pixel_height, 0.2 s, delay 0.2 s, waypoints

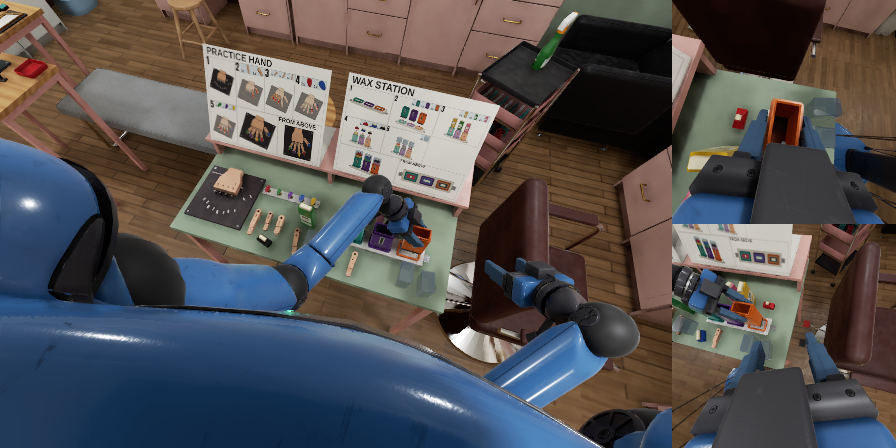R 370 601 200, -5 75 67, 100 0 7, 60. L 241 756 346, 63 75 -21, -31 0 -95, 46. Base. Camera 902, 0 89 45, 100 0 0

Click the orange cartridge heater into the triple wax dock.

R505266300500500500500 L416238120500499500491 B500500500
